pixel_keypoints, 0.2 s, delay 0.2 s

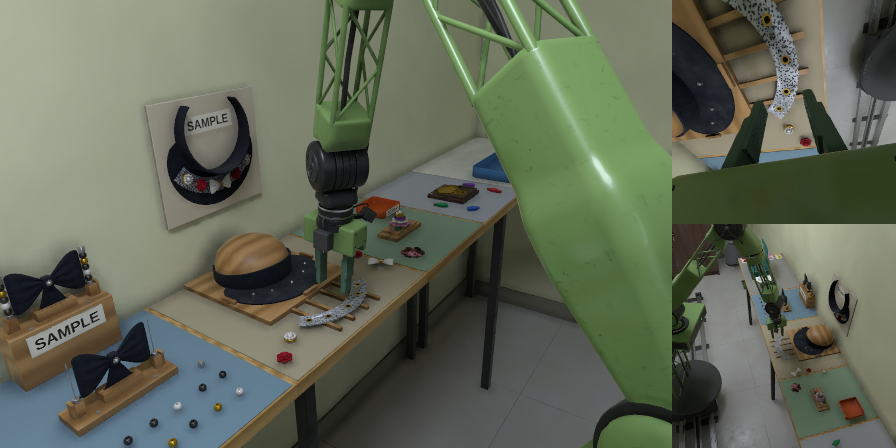R -5 116 982, -3 90 43, 80 27 -53, 47. Base. Camera 558, -4 -92 -38

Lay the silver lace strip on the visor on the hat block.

R512521535496593533524611534 B500500500
